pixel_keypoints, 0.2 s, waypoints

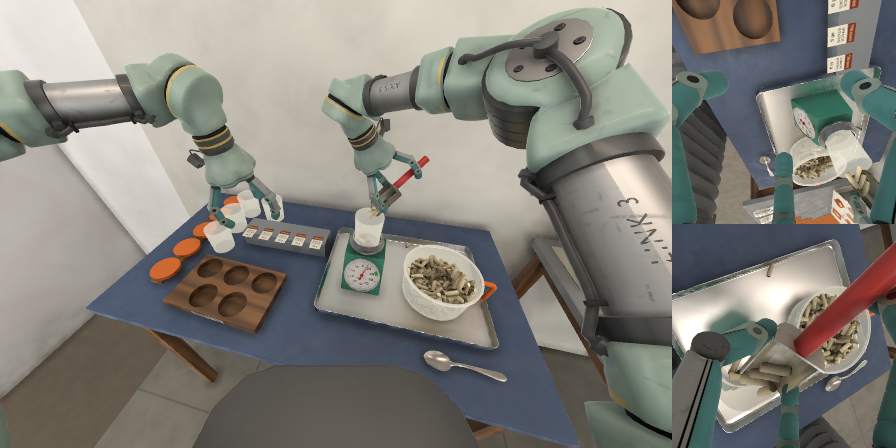R 138 -97 574, 50 52 69, 46 52 -72, 84, tips 0 -15 148, 62 34 146, -53 39 146. L -184 -33 500, 15 68 72, -13 -71 70, 96, tips 0 56 147, 48 -28 147, -49 -28 147. Base. Head 0 40. Camera 1368, 0 -76 -65

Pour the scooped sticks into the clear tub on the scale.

R524396491539430479561450493t500526485i497486501m507476501 L391406499420452504414507494t500500500i500500500m500500500 B500500500 E500500
